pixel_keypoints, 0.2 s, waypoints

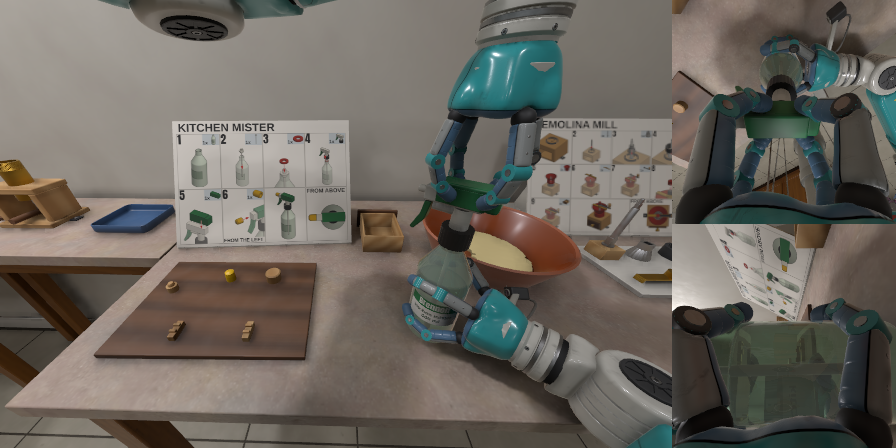R 133 95 349, -69 -35 63, -51 86 -7, 69, tips 0 -43 120, 39 0 120, 0 40 120, -41 0 120. L 150 -37 247, 2 87 50, 100 -4 3, 32, tips 0 22 122, 23 0 122, 0 -24 122, -24 0 122. Base. Head 26 31. Camera 330, 0 -86 -52

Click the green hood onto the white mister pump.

R674666500595558500572621502t500535489i459503484m493453478r548502479 L670261519649456510616457512t500472482i459498468m502541467r541497466 B499500500 E499500
